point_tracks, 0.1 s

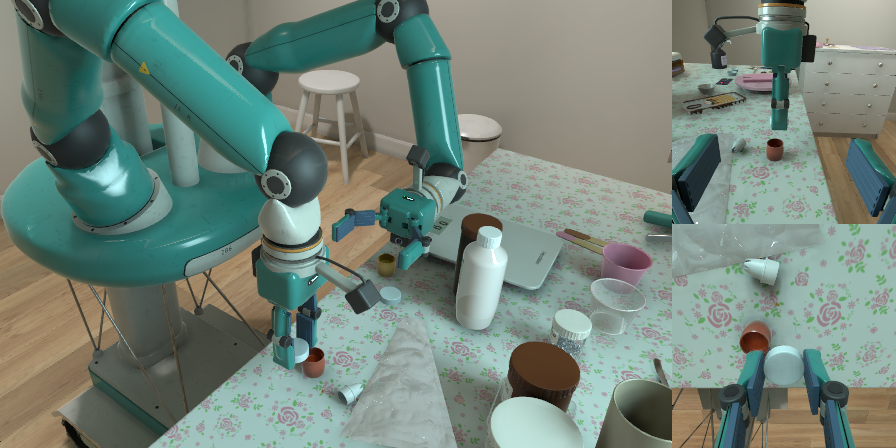R -48 143 669, -2 84 54, -56 44 -71, 32. L 41 32 756, -59 43 -69, -81 -33 49, 96. Camera 543, 2 -85 -53
0: (292.4, 262.1, 0.605)
1: (307.3, 330.9, 0.687)
2: (281.0, 356.3, 0.651)
10: (409.6, 210.2, 0.838)
11: (330.8, 232.4, 0.784)
12: (403.0, 262.3, 0.727)

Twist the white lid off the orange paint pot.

0: (277.0, 281.9, 0.600)
1: (286.1, 356.7, 0.671)
2: (275.0, 366.7, 0.658)
10: (409.8, 210.4, 0.839)
11: (331.1, 232.6, 0.784)
12: (403.3, 262.5, 0.728)
